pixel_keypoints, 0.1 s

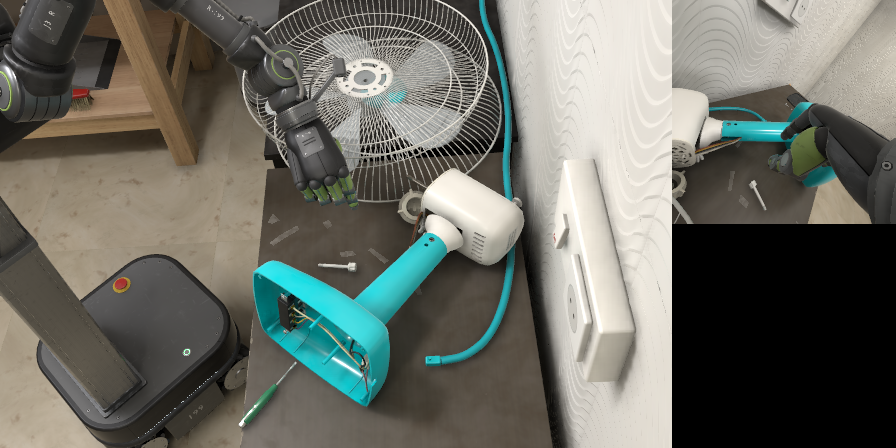R 18 -48 1184, 36 62 70, 24 67 -71, 20, tips 16 25 113, 18 72 113, 6 50 71, -12 46 63, -26 44 58. Camera 1102, -13 -60 -79

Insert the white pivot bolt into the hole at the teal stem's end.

R495389509512458510515489508t500500500i500503500m500500500r500500500l500500500
